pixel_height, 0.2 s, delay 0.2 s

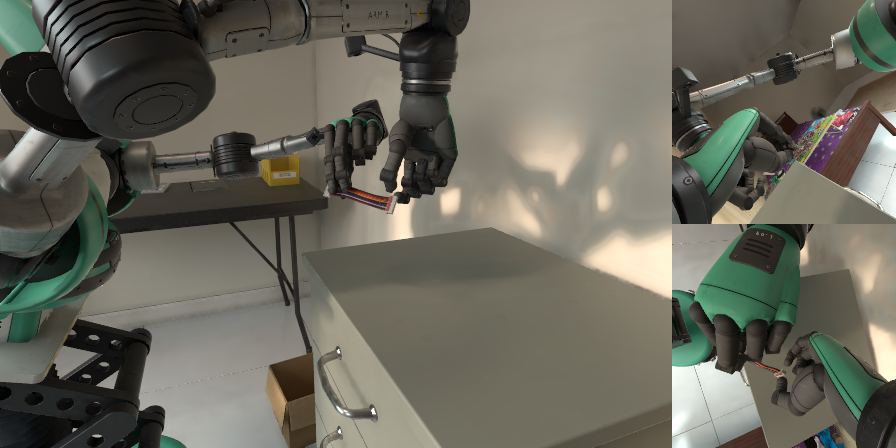R 73 125 500, -35 83 -44, 41 56 72, 9, tips 18 29 106, 18 64 107, 6 44 73, -10 40 65, -21 39 59. L 5 113 538, -6 73 -69, 30 67 68, 0, tips 15 -39 125, 25 -51 126, 6 -54 125, -9 -41 61, -21 -40 55. Camera 263, 0 30 95, 100 2 0

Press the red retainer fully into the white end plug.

R389210126500500499501t500500501i500501500m500500501r500500502l500500501 L340185151t501494498i499503499m500502499r500501501l500500500
